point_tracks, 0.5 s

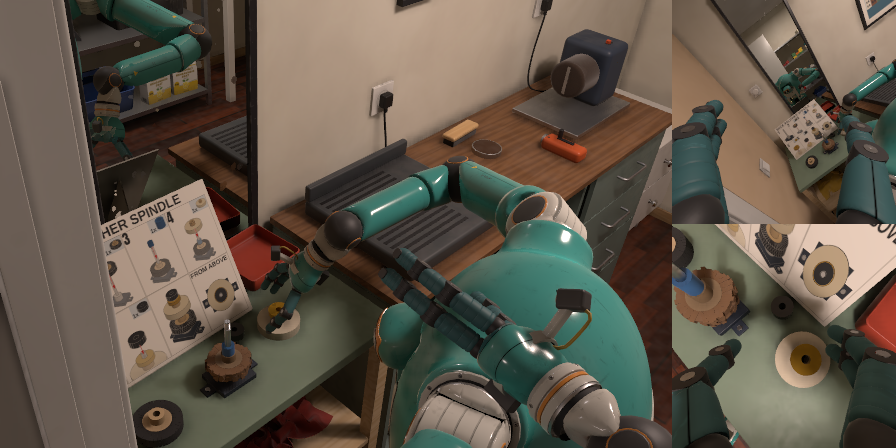R -129 163 1455, -61 65 46, -8 -63 77, 96, tips 0 -57 145, 12 55 147, -12 56 147. L 106 63 718, -53 -52 67, 64 28 72, 126, tips 0 75 145, 12 -74 147, -12 -74 147. Base. Camera 1085, 6 -80 -59
0: (305.8, 267.3, 1.400)
1: (270.9, 325.6, 1.410)
2: (270.0, 284.4, 1.499)
3: (0.000, -0.057, 0.145)
4: (0.012, 0.055, 0.147)
5: (-0.012, 0.056, 0.147)
10: (528.2, 366.3, 0.637)
11: (479.2, 301.8, 0.770)
12: (400.1, 270.1, 0.665)
13: (0.000, 0.075, 0.145)
14: (0.012, -0.074, 0.147)
15: (-0.012, -0.074, 0.147)
base: (0.000, 0.000, 0.000)

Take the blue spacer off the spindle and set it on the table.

0: (274.4, 277.5, 1.298)
1: (244.5, 344.0, 1.309)
2: (237.6, 298.2, 1.395)
4: (0.012, 0.056, 0.147)
5: (-0.012, 0.056, 0.146)
10: (528.0, 366.5, 0.637)
11: (478.9, 301.9, 0.770)
12: (399.7, 270.3, 0.665)
